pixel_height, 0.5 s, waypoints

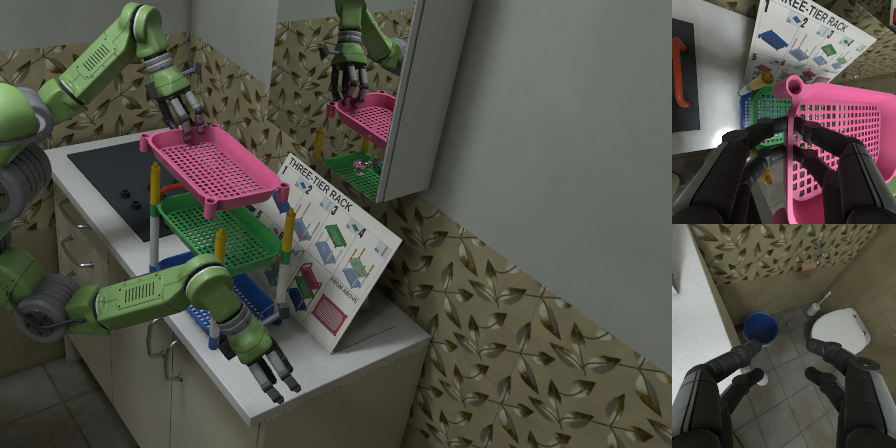R 44 1003 998, 61 79 -7, 23 -26 -94, 49, tips 19 -32 146, 18 33 147, -18 32 147, -18 -33 147. L -214 779 1502, 48 85 -22, 52 -48 -71, 0, tips 18 14 144, 18 0 143, -18 -2 144, -18 10 144. Base. Camera 1142, 8 54 84, 99 -14 0

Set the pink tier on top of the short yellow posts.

R282380140500500500501t500500500i500500500m500500500r500500500 L190137353499501499500t501463474i500543454m500546452r500450453
